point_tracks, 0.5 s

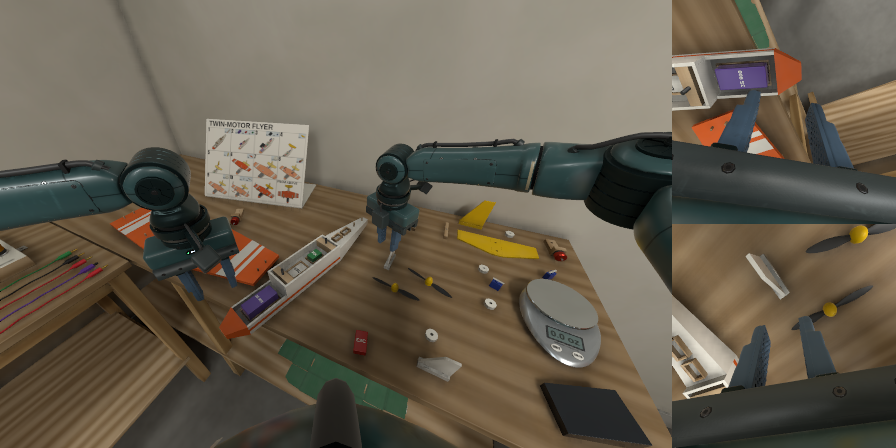R 128 44 571, 7 75 65, 62 48 -62, 29. L -213 109 407, 0 79 62, -86 31 -39, 45. Base. Head 0 38. Camera 495, 0 -79 -62
0: (391.1, 201.2, 0.493)
1: (379.4, 235.7, 0.586)
2: (394.6, 246.1, 0.556)
10: (187.5, 233.3, 0.333)
11: (194.4, 292.6, 0.394)
12: (233.5, 277.3, 0.420)
base: (0.000, 0.000, 0.000)
head: (0.000, 0.663)

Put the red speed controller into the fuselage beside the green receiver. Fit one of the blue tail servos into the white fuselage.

0: (447.3, 203.8, 0.486)
1: (429.1, 237.2, 0.582)
2: (445.9, 248.5, 0.549)
10: (268.5, 258.8, 0.347)
11: (262.5, 307.7, 0.416)
12: (298.3, 300.6, 0.427)
